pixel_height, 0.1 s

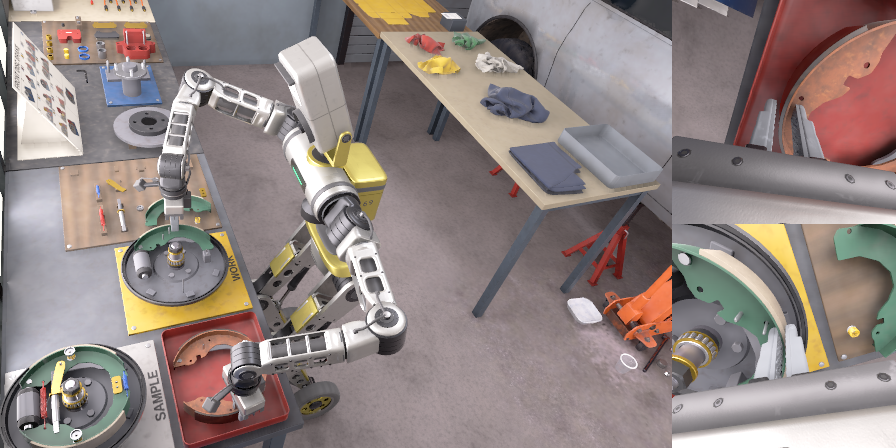R -261 1066 1040, 0 100 0, -24 0 97, 6. L -11 1130 552, 0 100 0, -54 0 84, 19. Base. Camera 1165, 13 68 72, 98 -18 0

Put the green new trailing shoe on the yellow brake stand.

R174224099500500500513 L240409034 B500500500
